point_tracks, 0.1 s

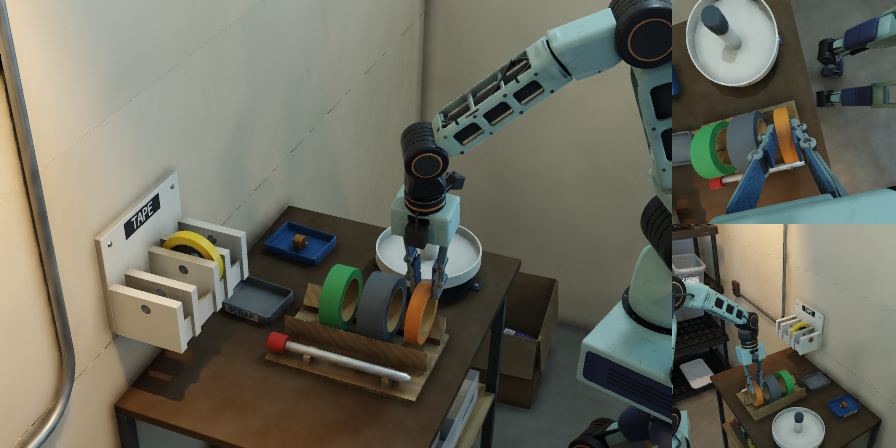R 149 98 1712, 7 73 68, 92 22 -33, 23. Base. Camera 1176, -1 -83 -56
0: (424.6, 229.6, 1.631)
1: (413.0, 279.3, 1.720)
2: (437.9, 285.7, 1.705)
base: (0.000, 0.000, 0.000)

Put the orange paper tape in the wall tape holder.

0: (421.6, 217.0, 1.597)
1: (416.8, 270.1, 1.682)
2: (428.5, 273.0, 1.676)
